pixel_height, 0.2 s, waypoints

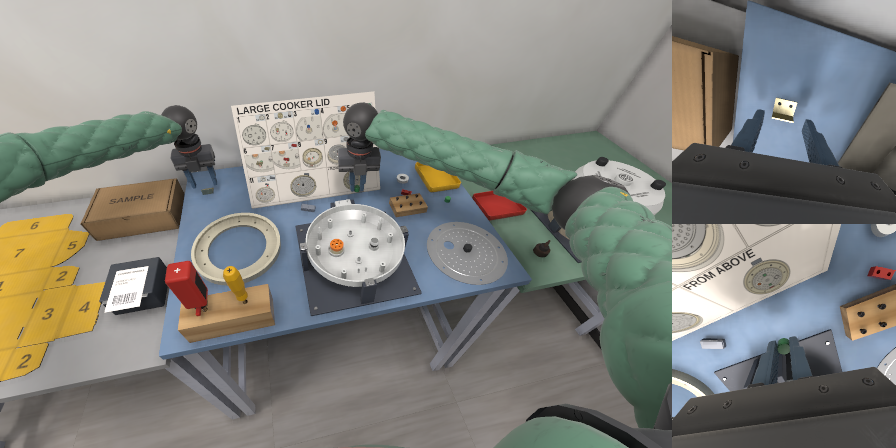R 63 600 684, 0 100 0, 100 0 5, 17. L -419 643 751, 0 100 0, 97 0 25, 54. Base. Head -10 48. Camera 689, 0 75 67, 100 0 0

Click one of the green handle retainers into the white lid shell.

R355187127499500500484 L203181046 B500500500
